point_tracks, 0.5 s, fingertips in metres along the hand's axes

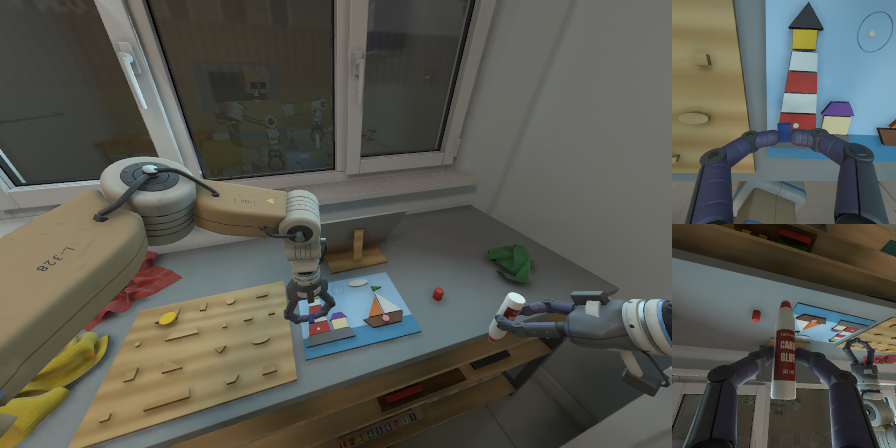R 312 163 402, -34 28 90, -88 25 -41, 19, tips 0 -18 146, 0 18 146. L -63 239 561, 0 86 52, 95 -17 27, 9, tips 0 14 130, 0 -12 131. Base. Head 14 31. Camera 543, 0 -85 -52
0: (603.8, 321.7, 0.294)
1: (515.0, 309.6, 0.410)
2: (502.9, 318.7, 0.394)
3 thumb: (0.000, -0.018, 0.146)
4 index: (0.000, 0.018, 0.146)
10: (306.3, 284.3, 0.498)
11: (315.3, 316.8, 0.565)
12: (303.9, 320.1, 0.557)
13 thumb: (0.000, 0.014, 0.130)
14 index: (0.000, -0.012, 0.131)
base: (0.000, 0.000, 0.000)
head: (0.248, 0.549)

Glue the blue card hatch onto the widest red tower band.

0: (603.7, 321.6, 0.294)
1: (512.6, 311.3, 0.407)
2: (505.3, 316.8, 0.397)
3 thumb: (0.000, 0.004, 0.137)
4 index: (0.000, -0.013, 0.130)
10: (316.6, 289.7, 0.504)
11: (322.7, 321.9, 0.568)
12: (314.9, 323.7, 0.564)
13 thumb: (0.000, 0.010, 0.129)
14 index: (0.000, -0.007, 0.128)
